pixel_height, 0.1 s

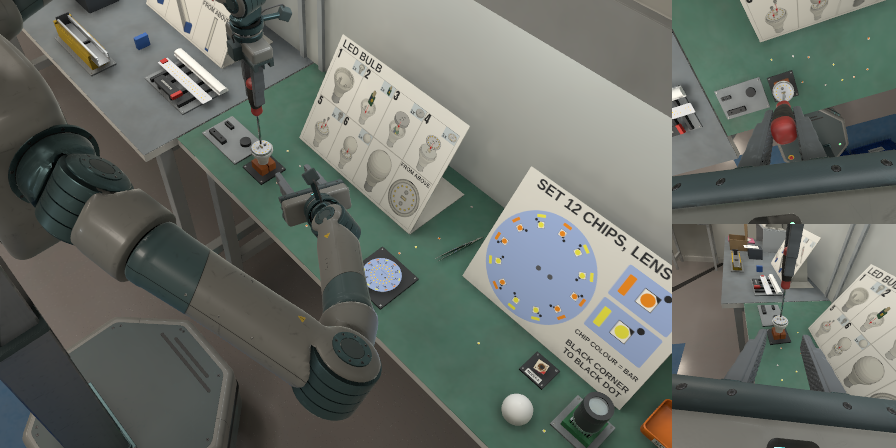R -85 1048 927, -34 41 85, 93 0 37, 52. L -182 1027 1152, 0 100 -1, 53 0 -85, 29. Base. Camera 1277, 0 79 61, 100 0 0

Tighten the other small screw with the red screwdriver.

R293175229 L253095251500435500471 B500500500
